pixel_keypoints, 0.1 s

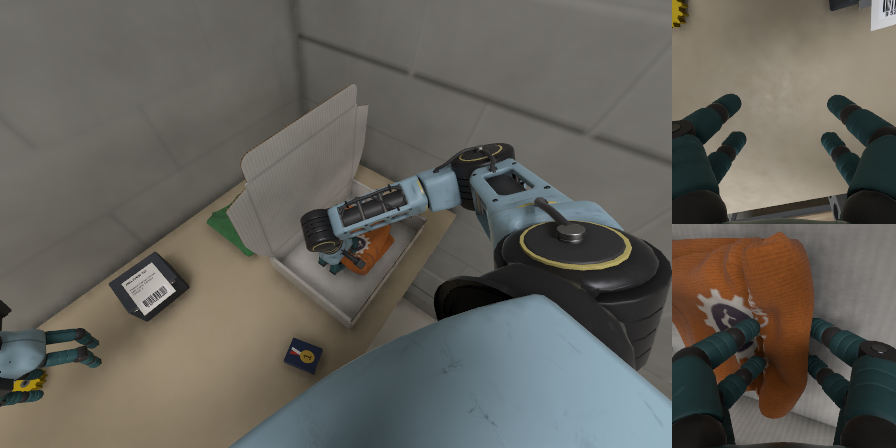R 17 83 716, 22 32 92, -58 80 -14, 36, tips 19 -27 131, 19 26 131, -19 26 131, -19 -25 131. L -467 247 448, 0 58 82, 83 -46 33, 69, tips 18 43 131, 19 -42 131, -19 -43 131, -19 42 131. Base. Head -34 54. Camera 670, 0 -58 -81

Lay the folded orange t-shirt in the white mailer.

R497523498511530502495562486t500492500i500509500m500509500r500490500 L154696500260688502195740498t500500500i500500500r500500500 B500500500
